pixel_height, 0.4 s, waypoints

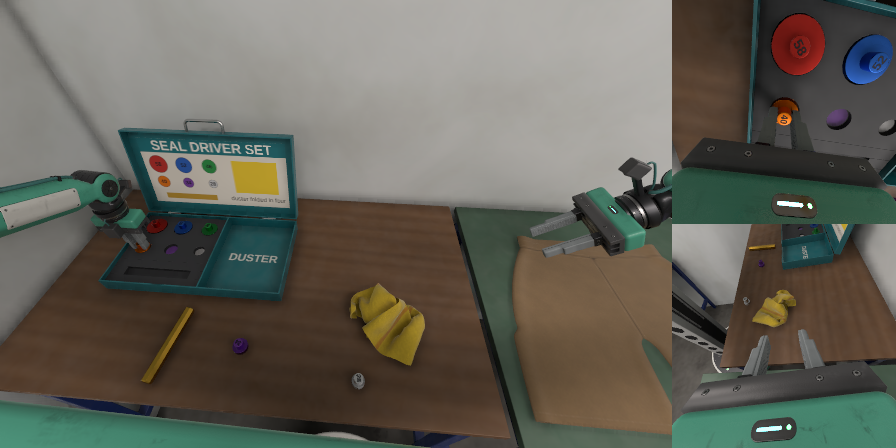R 392 423 348, -82 57 0, 0 0 100, 40. L -551 636 510, 0 100 0, 100 0 -8, 19. Base. Head 5 47. Camera 683, 0 74 68, 100 0 0

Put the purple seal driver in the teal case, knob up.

R543239260500500500500 L138243048500500500521 B500500500 E501500
